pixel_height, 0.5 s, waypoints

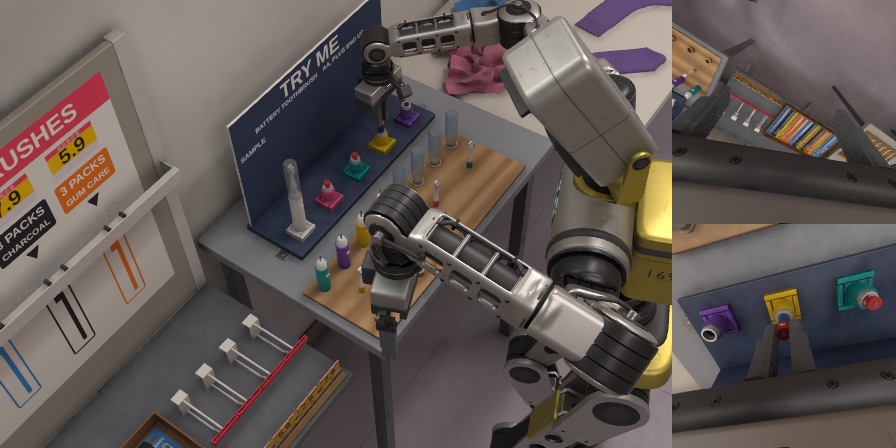R -13 1409 1445, 0 100 0, -60 0 -80, 13. L 6 1038 683, 0 100 0, -27 0 -96, 110. Base. Camera 1514, -6 77 63, 100 8 0

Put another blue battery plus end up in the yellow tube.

R380124084500500500497 B500500500
